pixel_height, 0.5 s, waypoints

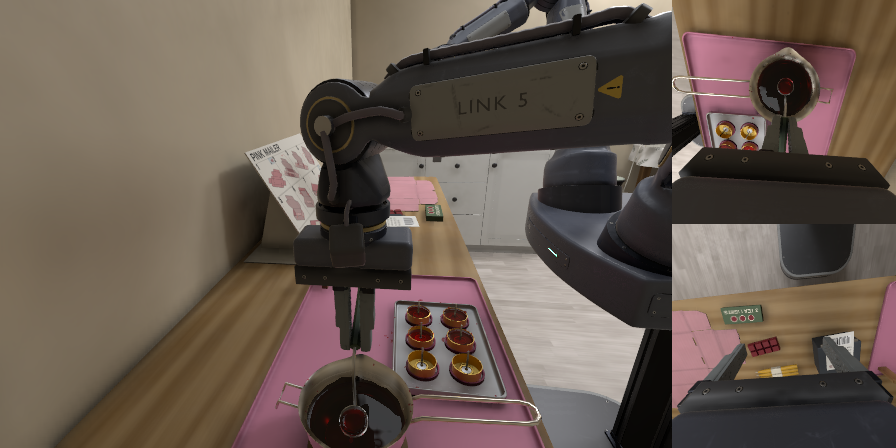R 259 145 904, 0 100 0, -20 0 -98, 110. L 11 241 300, 0 100 -2, -98 0 18, 11. Base. Camera 361, -2 35 94, 100 5 0

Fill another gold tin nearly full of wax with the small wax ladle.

R434153216500500500500 L363296151476500504489 B500500500
